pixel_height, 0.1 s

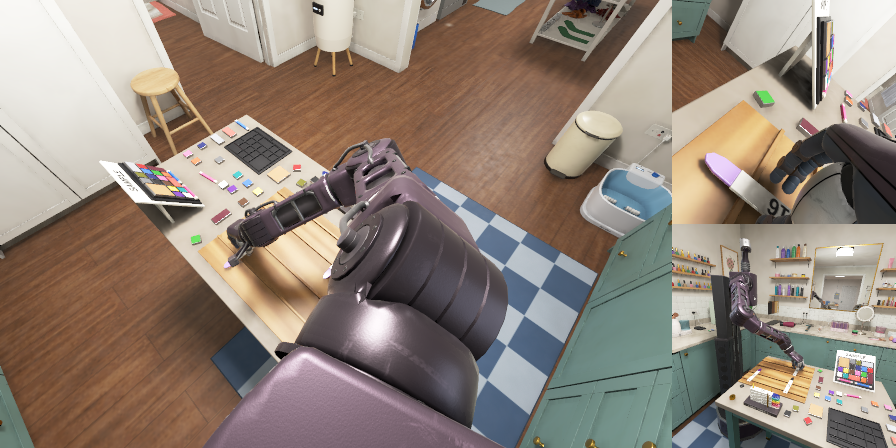R -237 680 384, -5 100 -2, -74 -2 67, 26, tips 13 20 105, 20 59 106, 5 59 105, -8 34 56, -18 32 50. Base. Head -64 56. Camera 707, 0 83 56, 100 0 0

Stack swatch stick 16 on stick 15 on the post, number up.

R244249015500500500499t500500500i500501500m500500500r500500500l501500500 B500500500 E500500
